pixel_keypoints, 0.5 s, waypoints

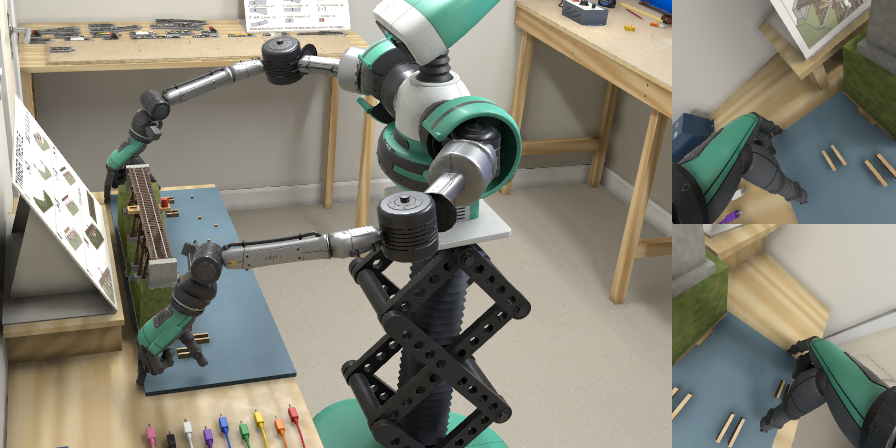R -485 -73 2179, 14 86 50, -95 26 -17, 73, tips 15 -13 123, 15 106 123, 6 44 74, -10 40 66, -21 39 59. L -284 249 1572, 13 85 51, 95 -26 18, 65, tips 16 9 124, 15 -100 125, 6 -43 74, -10 -40 66, -22 -39 60. Base. Camera 981, 6 -89 -46

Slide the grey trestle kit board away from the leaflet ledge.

R284385500313446500281459501t500500500i500485504m501500500r500501499l500500500 L320631501362703501311727501t500500500i500494497m500500498r500500500l500500500 B500500500
